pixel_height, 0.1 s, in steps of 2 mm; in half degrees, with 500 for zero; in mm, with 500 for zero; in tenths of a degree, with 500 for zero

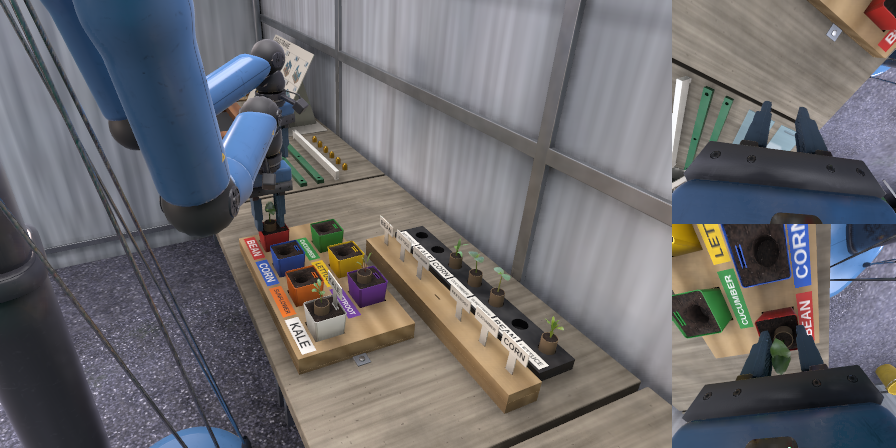R -144 517 902, 0 100 0, -92 0 -39, 35. L -150 455 1118, 0 100 0, -73 0 -68, 35. Base. Camera 1457, -1 50 86, 100 1 0

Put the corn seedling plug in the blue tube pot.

R268219471500500500500 L274153501 B500500500
